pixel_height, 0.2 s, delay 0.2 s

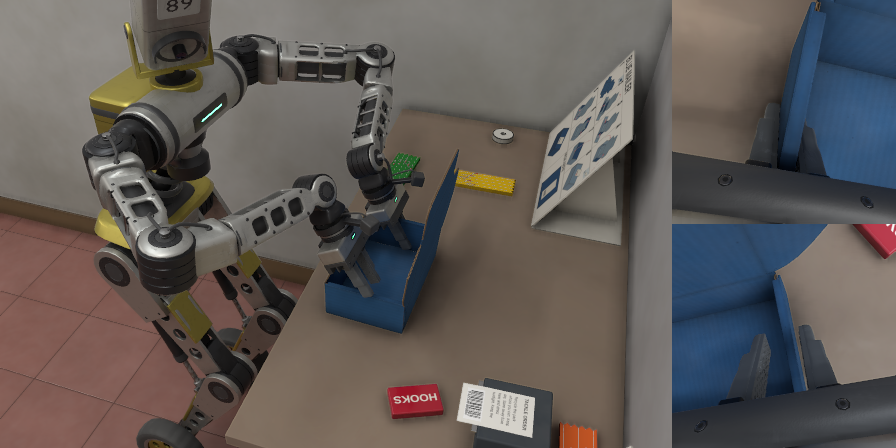R 56 883 923, 47 86 -18, -37 0 -93, 28. L 146 963 1138, 45 88 -15, -37 2 -93, 10. Base. Camera 985, 0 63 78, 100 1 0

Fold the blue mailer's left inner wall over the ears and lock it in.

R370284101500500500500 L404248000502500495499 B500500500
